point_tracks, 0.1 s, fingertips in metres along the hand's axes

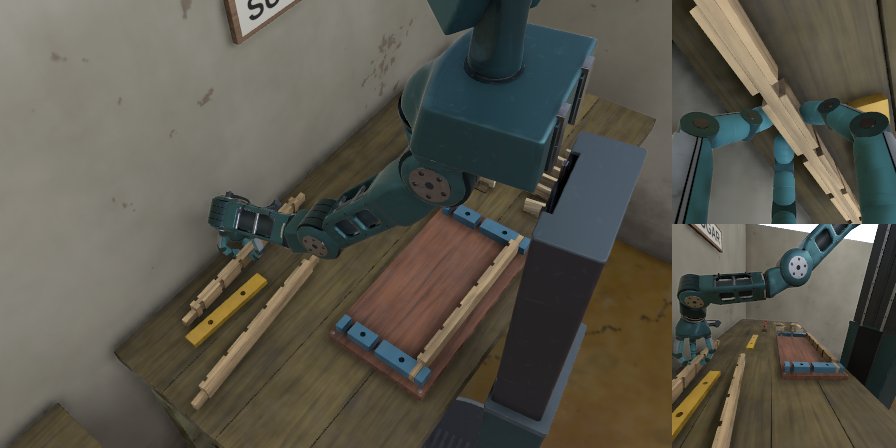R -221 62 1565, 0 60 80, -8 79 -60, 23, tips 0 -18 150, 21 12 152, -15 9 150. Base. Camera 1260, -7 -64 -77
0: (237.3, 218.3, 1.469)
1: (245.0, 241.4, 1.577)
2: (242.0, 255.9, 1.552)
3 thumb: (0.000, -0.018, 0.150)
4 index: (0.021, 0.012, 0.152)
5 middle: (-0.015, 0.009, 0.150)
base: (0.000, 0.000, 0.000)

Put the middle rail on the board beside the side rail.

0: (235.2, 211.0, 1.450)
1: (242.5, 237.1, 1.555)
2: (240.5, 246.7, 1.538)
3 thumb: (0.000, -0.013, 0.147)
4 index: (0.006, 0.003, 0.145)
5 middle: (-0.008, 0.004, 0.146)
